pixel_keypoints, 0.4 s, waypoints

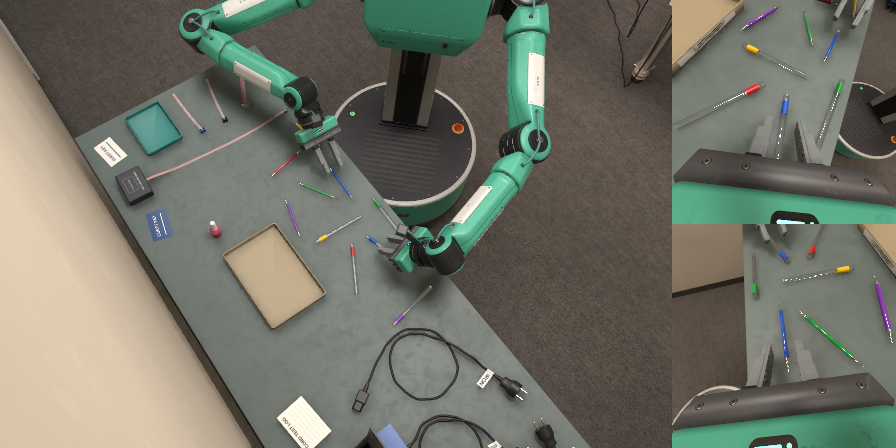R -9 -159 1671, 40 85 34, -84 49 -24, 30. L 129 53 1571, -56 -8 83, 61 -71 34, 30. Camera 1472, 0 -44 -90

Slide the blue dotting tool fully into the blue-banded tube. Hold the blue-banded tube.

R480365509506417510491430509 L574537517549519515538539515
